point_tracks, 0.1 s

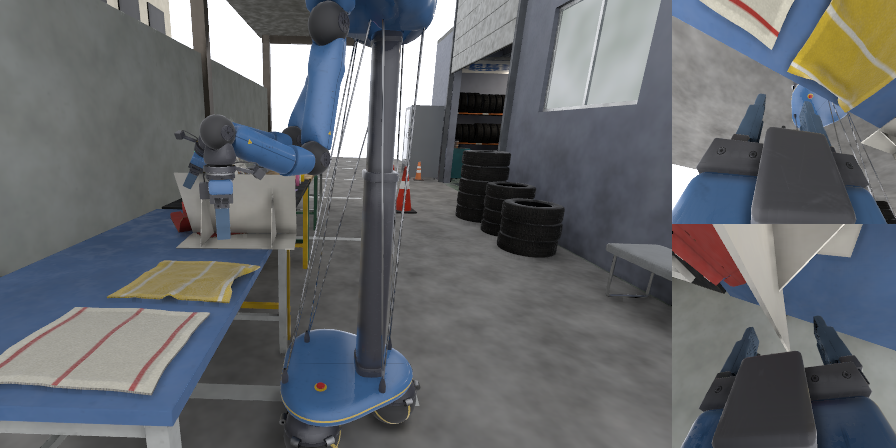R -508 -167 1260, -56 59 58, 2 71 -70, 80. L -263 15 839, -2 97 26, -29 -25 92, 50. Base. Camera 1232, 3 -97 -26
0: (202.3, 151.4, 1.191)
1: (194.3, 167.0, 1.296)
2: (186.8, 184.6, 1.225)
10: (219.7, 178.5, 0.808)
11: (222.7, 225.7, 0.871)
12: (222.8, 233.8, 0.806)
base: (0.000, 0.000, 0.000)

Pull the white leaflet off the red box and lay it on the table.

0: (201.2, 153.6, 1.196)
1: (193.2, 168.9, 1.301)
2: (185.6, 186.5, 1.230)
10: (219.6, 178.8, 0.807)
11: (222.6, 226.0, 0.871)
12: (222.7, 234.1, 0.806)
